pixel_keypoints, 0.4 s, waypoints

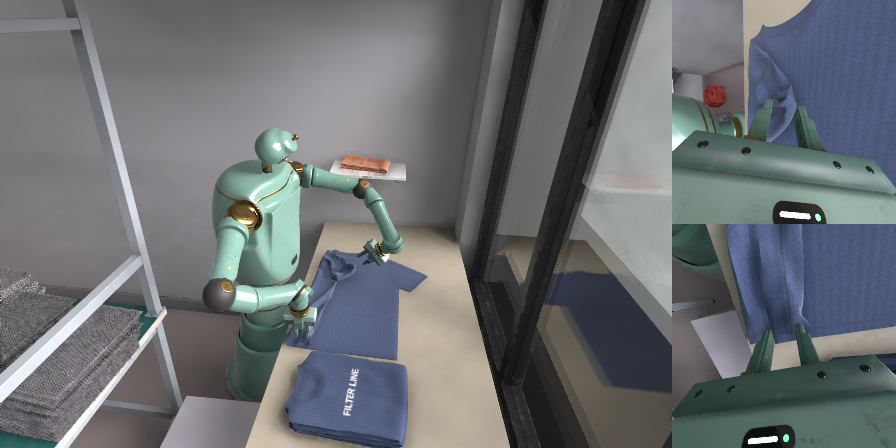R -124 397 1445, 1 81 59, 99 6 -9, 30. L 122 159 1818, -57 38 73, 64 77 10, 32. Base. Camera 1877, 1 -88 -47

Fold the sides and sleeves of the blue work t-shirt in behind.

R466633506461665506475667506 L543537500529557500522544500 B500500500
